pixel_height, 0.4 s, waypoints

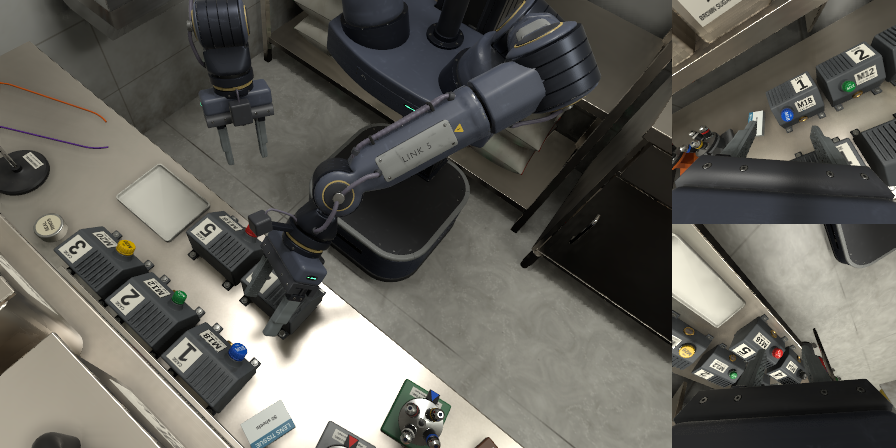R -104 675 517, 12 93 -34, 94 0 34, 50. L -55 689 236, -45 71 -55, -42 37 83, 76. Camera 840, 7 87 49, 100 -8 0

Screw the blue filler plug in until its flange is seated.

R245152165 L268294176500500500504
